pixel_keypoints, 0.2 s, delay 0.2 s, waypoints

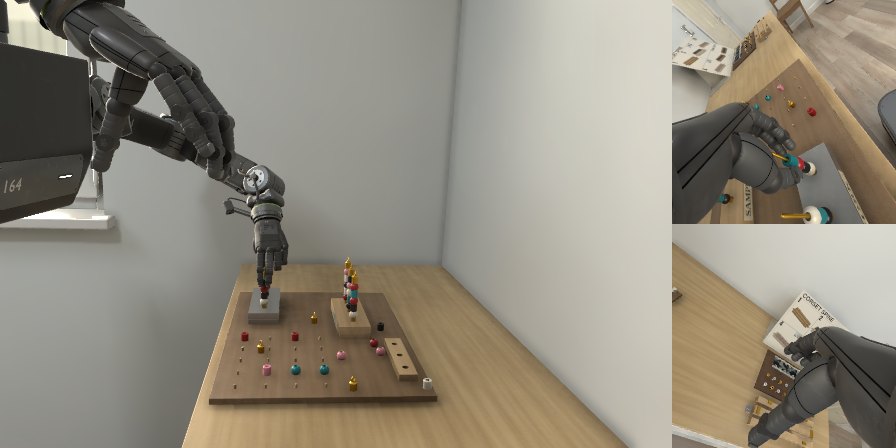R -138 -48 415, -4 98 20, 100 5 -8, 81, tips 13 -10 103, 18 89 104, 3 90 105, -11 90 102, -24 88 86. L -146 109 1054, -3 98 20, -25 -20 95, 19, tips 13 -24 104, 20 -55 105, 5 -55 106, -8 -34 55, -18 -32 50. Base. Camera 416, 3 -98 -20

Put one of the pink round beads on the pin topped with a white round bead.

R322167500266403500388412500t500500500 L427492501426574503428585498t500500500i500500500m500500500r500500500l500500499 B500500500
